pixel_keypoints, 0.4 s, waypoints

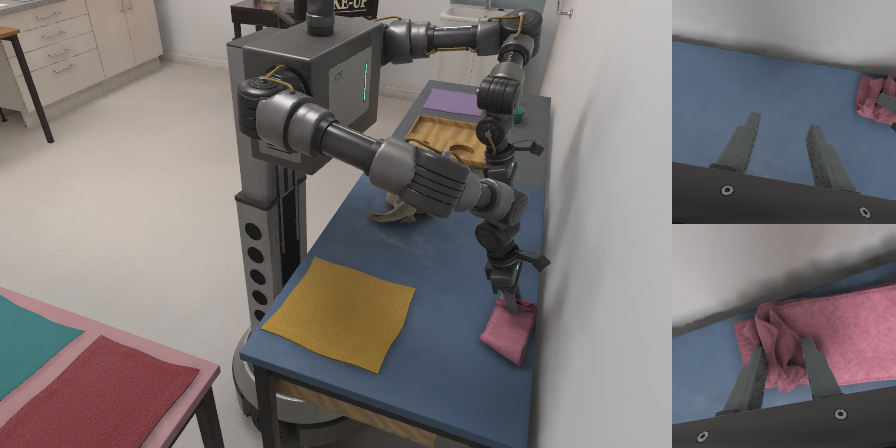R 419 183 1140, 34 82 46, -44 57 -69, 34. L 443 -52 1241, 31 86 41, -44 51 -74, 46. Base. Camera 1668, 2 -81 -59

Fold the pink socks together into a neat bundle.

R669546487 L663405500 B500500500
